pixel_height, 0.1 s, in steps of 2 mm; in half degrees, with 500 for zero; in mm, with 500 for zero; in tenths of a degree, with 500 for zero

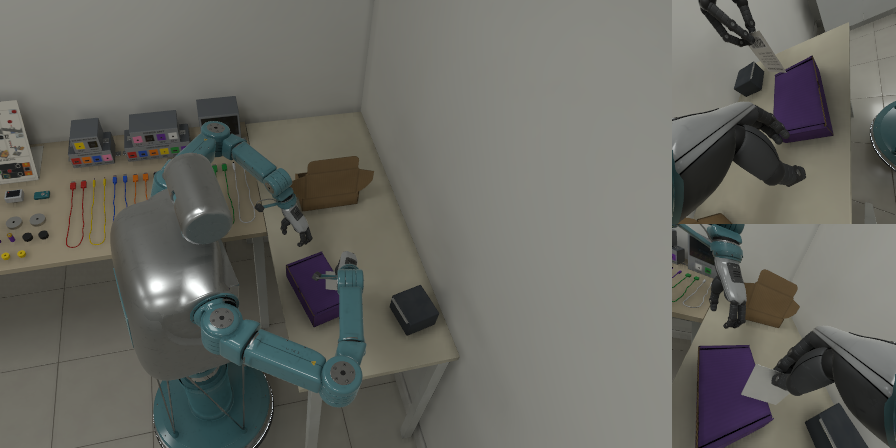R 92 1375 924, -20 96 20, 32 -13 94, 0, tips 15 40 124, 21 50 125, 4 55 124. L -56 1448 1111, -15 98 9, -83 -18 53, 50, tips 16 -14 125, 21 -79 125, 4 -79 125. Base. Camera 2387, 5 78 63, 100 -6 0

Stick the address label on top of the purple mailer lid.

R334272503522481502500t502508497i500494498m500499499 L292236470t500499500i500500500m500500500 B500500500
